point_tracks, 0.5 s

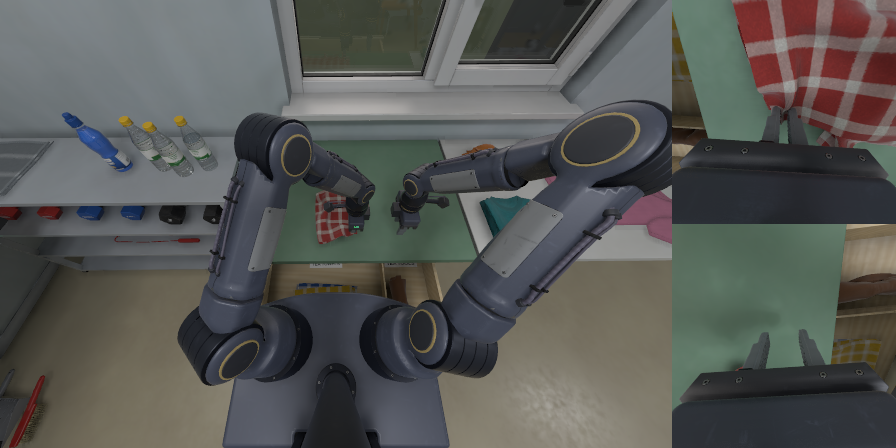R 211 5 746, 0 50 87, 0 87 -50, 40. L 63 13 805, 0 50 87, 0 -87 50, 10. Base. Head 0 60. Camera 1481, 0 -50 -87
0: (408.6, 203.8, 0.642)
1: (397.1, 216.7, 0.761)
2: (399.6, 232.4, 0.731)
10: (355.1, 208.1, 0.701)
11: (352.4, 223.0, 0.813)
12: (352.7, 230.3, 0.798)
base: (0.000, 0.000, 0.000)
head: (0.000, 1.050)

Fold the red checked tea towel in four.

0: (408.6, 203.7, 0.642)
1: (397.1, 216.7, 0.761)
2: (399.6, 232.4, 0.731)
10: (355.0, 207.0, 0.706)
11: (352.3, 223.0, 0.816)
12: (352.5, 228.3, 0.805)
